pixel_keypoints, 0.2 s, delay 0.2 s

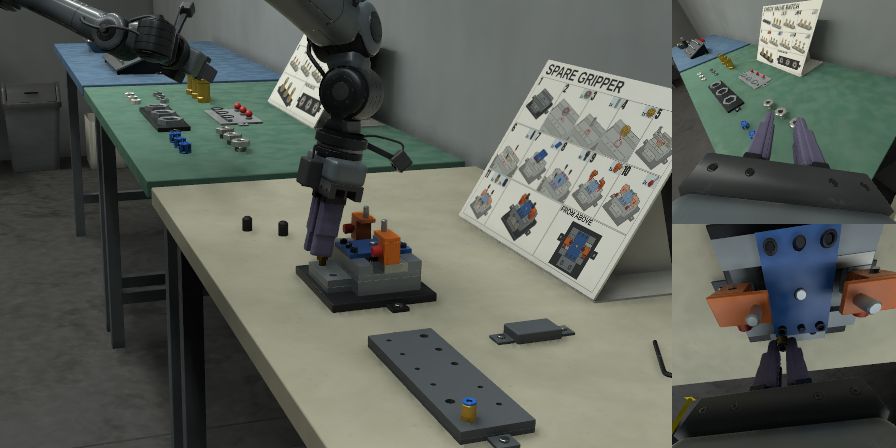R -23 28 1309, -21 96 19, 40 26 -88, 13. L -271 -311 1982, 30 12 95, 84 44 -32, 29. Base. Camera 455, 2 -96 -28

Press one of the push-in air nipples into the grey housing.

R501405500479532497485538505
